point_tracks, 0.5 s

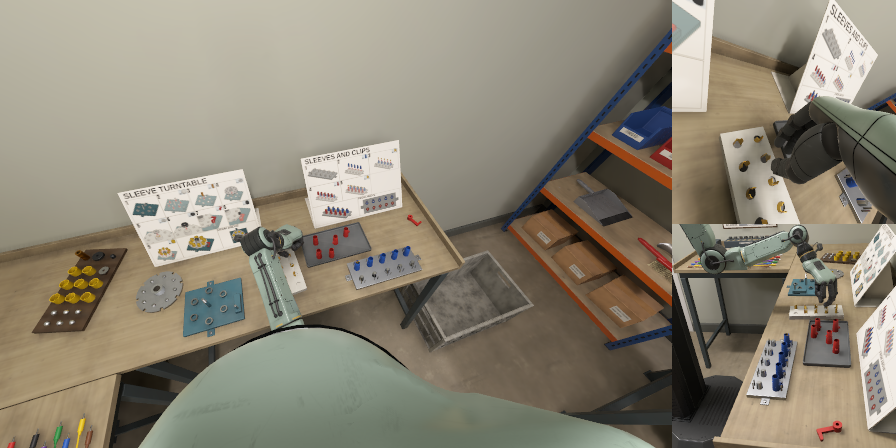R -178 98 950, 0 61 79, 45 -71 55, 18, tips 20 38 149, 31 75 150, 8 75 150, -13 48 79. Base. Head -17 52. Camera 884, 0 -62 -79
0: (282.5, 230.1, 0.855)
1: (284.9, 252.9, 0.940)
2: (290.4, 245.2, 0.960)
3: (0.020, 0.038, 0.149)
4: (0.031, 0.075, 0.150)
5: (0.008, 0.075, 0.150)
6: (-0.013, 0.048, 0.079)
base: (0.000, 0.000, 0.000)
head: (-0.298, 0.908)

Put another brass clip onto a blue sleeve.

0: (282.8, 232.5, 0.864)
1: (285.2, 254.6, 0.949)
2: (290.4, 247.4, 0.969)
3: (0.020, 0.039, 0.149)
4: (0.031, 0.074, 0.150)
5: (0.008, 0.074, 0.150)
6: (-0.013, 0.048, 0.080)
